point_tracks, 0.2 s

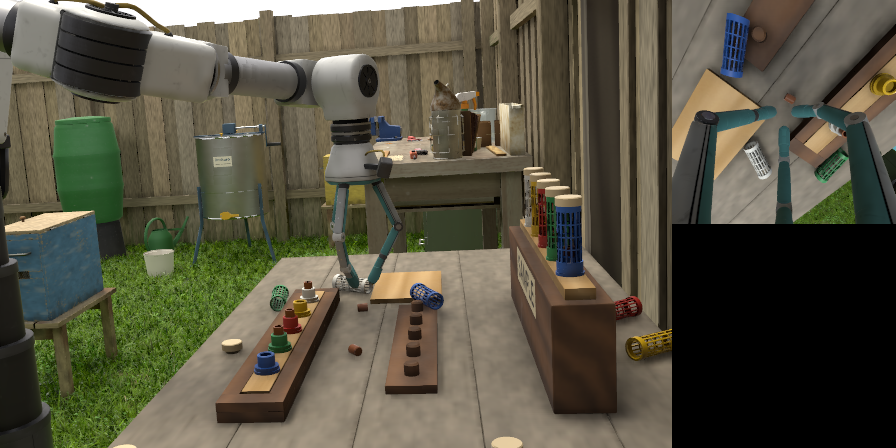R 36 80 1201, 7 98 16, -100 7 -2, 22, tips 0 -18 199, 15 9 199, -15 9 199. Base. Camera 1119, -7 -99 -16
0: (354.2, 197.5, 1.182)
1: (373.0, 275.1, 1.202)
2: (345.0, 277.2, 1.201)
3: (0.000, -0.018, 0.199)
4: (0.015, 0.009, 0.199)
5: (-0.015, 0.009, 0.199)
base: (0.000, 0.000, 0.000)

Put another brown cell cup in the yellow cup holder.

0: (360.0, 210.3, 1.172)
1: (378.9, 288.3, 1.192)
2: (350.6, 290.4, 1.191)
3: (0.000, -0.017, 0.199)
